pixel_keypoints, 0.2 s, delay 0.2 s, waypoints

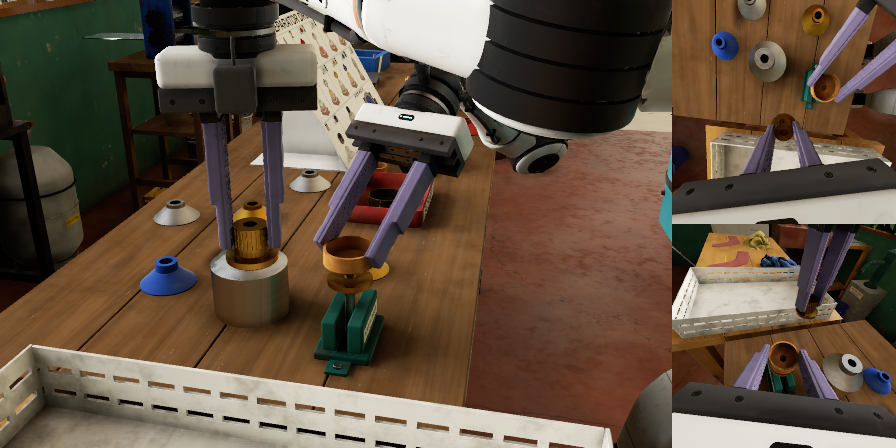R 16 22 703, -46 82 -34, -81 -22 55, 53. L -79 8 627, 1 92 40, 100 -2 2, 32. Base. Camera 416, -1 -92 -40

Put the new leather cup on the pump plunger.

R564415509542562512488537508 L405318500426510499404511500 B500500500
